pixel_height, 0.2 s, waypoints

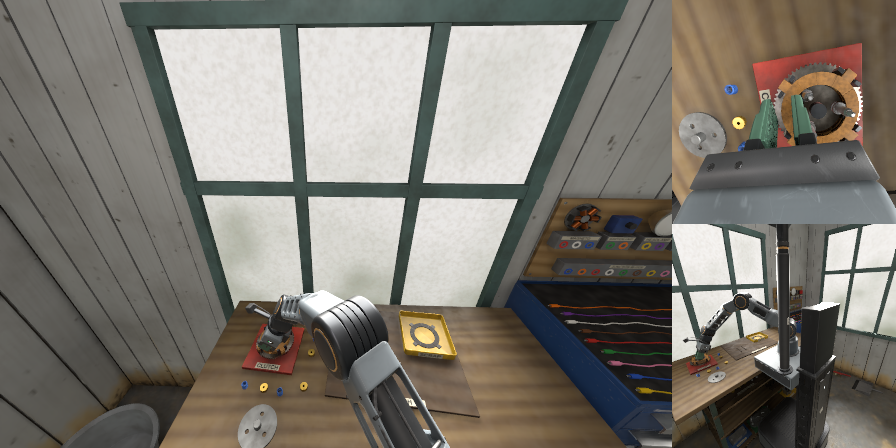R -229 683 480, -50 86 7, 12 -1 99, 20. Base. Camera 771, 0 46 89, 100 0 0

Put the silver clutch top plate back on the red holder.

R264338117500490496500 B500500500
